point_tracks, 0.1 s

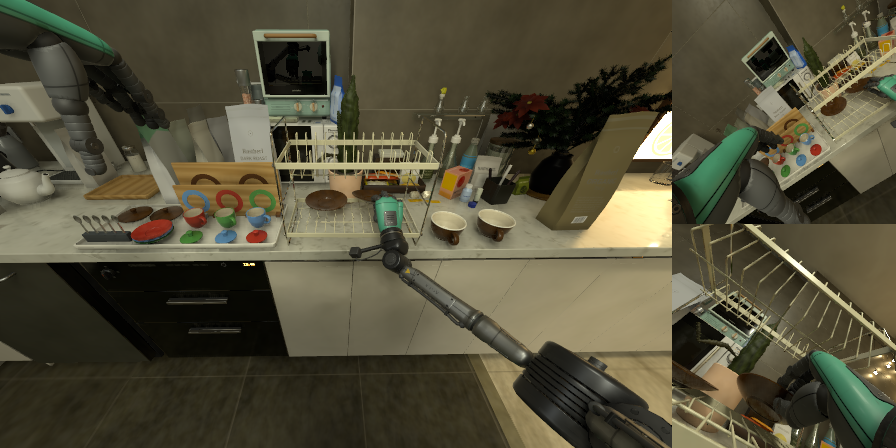R 125 -68 698, -5 -34 94, -1 -94 -34, 0, tips 15 36 124, 23 52 125, 2 50 125, -10 43 56, -22 42 51. L -250 -104 272, 0 70 71, 0 71 -70, 96, tips 15 12 123, 21 -106 124, 4 -106 125, -13 -107 122, -28 -104 102. Base. Head 0 30. Camera 472, 0 -81 -59
0: (385.1, 212.7, 0.586)
1: (374.9, 204.2, 0.702)
2: (375.2, 198.0, 0.695)
3: (0.015, 0.036, 0.124)
4: (0.023, 0.052, 0.125)
5: (0.002, 0.050, 0.125)
6: (-0.010, 0.043, 0.056)
7: (-0.022, 0.042, 0.051)
10: (35.7, -3.1, 0.187)
11: (93.2, 162.0, 0.232)
12: (156.3, 118.8, 0.313)
13: (0.015, 0.012, 0.123)
14: (0.021, -0.106, 0.124)
15: (0.004, -0.106, 0.125)
16: (-0.013, -0.107, 0.122)
17: (-0.028, -0.104, 0.102)
base: (0.000, 0.000, 0.000)
head: (0.001, 0.519)

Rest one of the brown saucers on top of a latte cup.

0: (388.3, 221.2, 0.551)
1: (377.1, 208.3, 0.664)
2: (377.6, 201.8, 0.656)
3: (0.016, 0.056, 0.116)
4: (0.020, 0.039, 0.119)
5: (0.005, 0.038, 0.118)
6: (-0.011, 0.042, 0.056)
10: (35.1, -3.4, 0.186)
11: (92.8, 162.1, 0.231)
12: (156.0, 118.8, 0.313)
head: (0.002, 0.521)
